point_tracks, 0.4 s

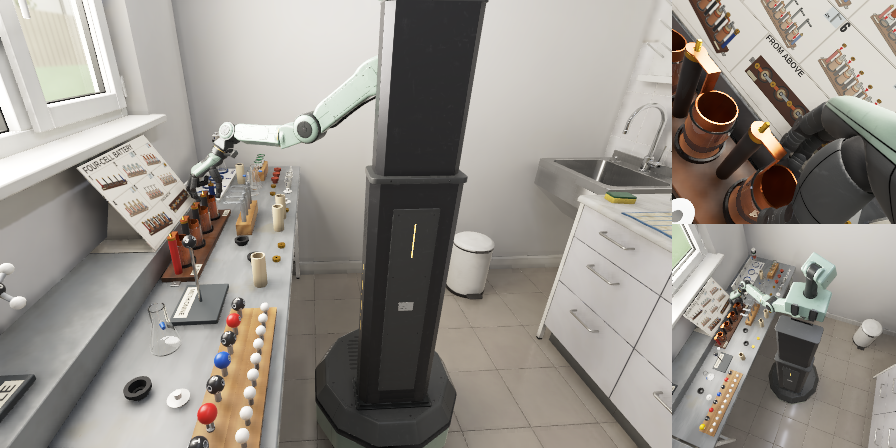R -507 -112 1399, 0 90 43, -91 18 -37, 55, tips 19 19 149, 31 93 150, 8 93 150, -13 48 78. Base. Camera 627, 1 -90 -44
0: (201.7, 165.2, 1.347)
1: (216.6, 193.3, 1.413)
2: (196.8, 196.2, 1.386)
3: (0.019, 0.019, 0.149)
4: (0.031, 0.093, 0.150)
5: (0.008, 0.093, 0.150)
6: (-0.013, 0.048, 0.078)
base: (0.000, 0.000, 0.000)

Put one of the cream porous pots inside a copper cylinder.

0: (205.0, 152.0, 1.327)
1: (220.1, 181.1, 1.393)
2: (199.7, 183.7, 1.366)
4: (0.031, 0.094, 0.150)
6: (-0.013, 0.049, 0.080)
base: (0.000, 0.000, 0.001)
